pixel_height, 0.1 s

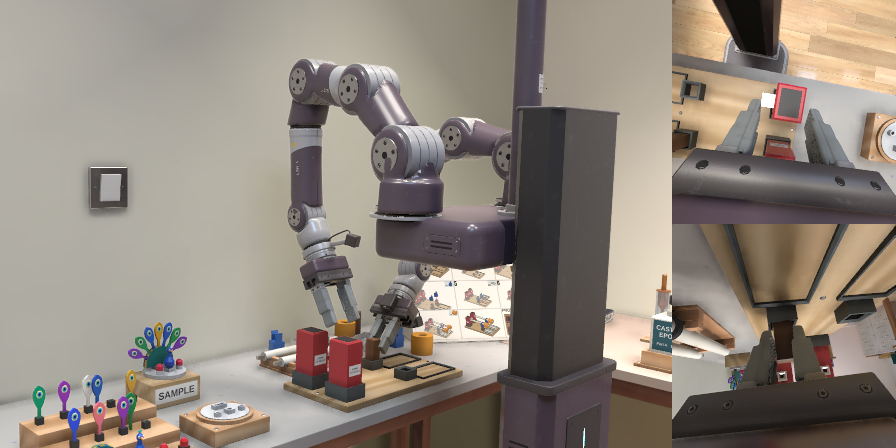R 104 447 1689, -42 69 -60, 82 1 -57, 23. L 19 341 1495, 34 87 -35, -71 0 -70, 53. Base. Camera 509, 0 10 99, 100 -2 0

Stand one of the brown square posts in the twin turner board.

R376345062500500500512 L340316169500500500500 B500500500
